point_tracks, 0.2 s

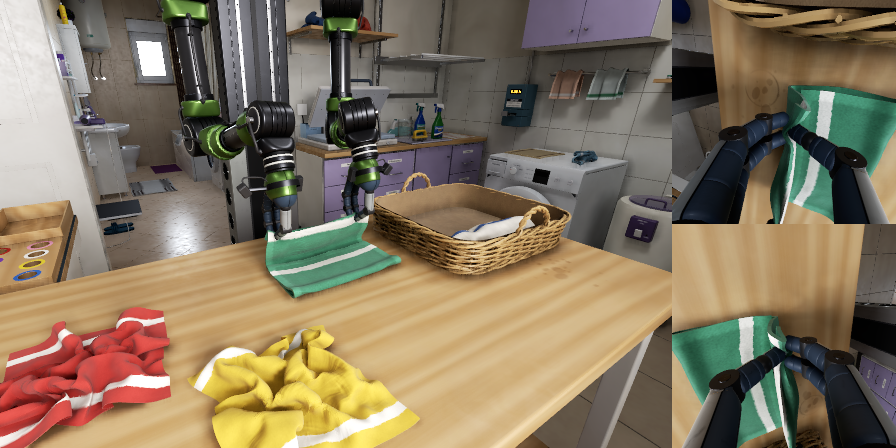R -129 17 761, -16 80 58, -49 -58 65, 0, tips 0 -7 144, 12 8 147, -12 7 145. L 47 -26 868, -17 80 58, 52 57 -63, 0, tips 0 12 143, 12 -3 147, -12 -2 146. Base. Camera 1263, 0 -93 -36
0: (279.8, 183.5, 0.691)
1: (277.8, 233.5, 0.755)
2: (274.3, 228.1, 0.768)
3: (0.000, -0.007, 0.144)
4: (0.012, 0.008, 0.147)
5: (-0.012, 0.007, 0.145)
10: (364.0, 170.3, 0.799)
11: (356.0, 214.9, 0.862)
12: (351.6, 210.5, 0.875)
13: (0.000, 0.012, 0.143)
14: (0.012, -0.003, 0.147)
15: (-0.012, -0.002, 0.146)
base: (0.000, 0.000, 0.000)

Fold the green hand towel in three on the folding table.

0: (287.8, 189.4, 0.666)
1: (283.2, 237.9, 0.736)
2: (279.6, 231.7, 0.748)
3: (0.000, 0.020, 0.127)
4: (0.012, -0.018, 0.133)
5: (-0.012, -0.013, 0.134)
10: (374.2, 175.2, 0.773)
11: (362.9, 218.8, 0.843)
12: (358.4, 213.8, 0.854)
13: (0.000, -0.014, 0.129)
14: (0.012, 0.019, 0.134)
15: (-0.012, 0.020, 0.133)
